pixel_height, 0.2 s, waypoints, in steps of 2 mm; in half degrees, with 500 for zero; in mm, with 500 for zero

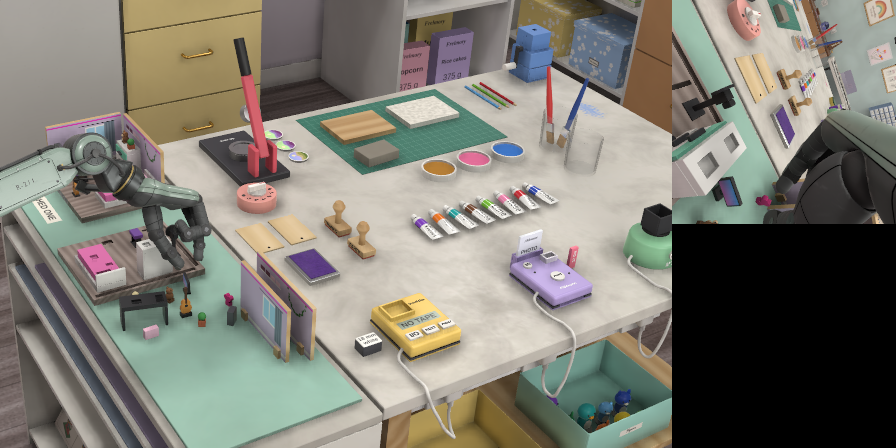R -206 1092 1627, 35 87 -35, 77 -5 63, 10, tips 19 35 148, 21 76 150, 8 53 89, -13 48 80. Camera 1951, 3 53 85, 100 -5 0

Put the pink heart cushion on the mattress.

R215270419501496498498t500501500i500497500m499500500r500501500
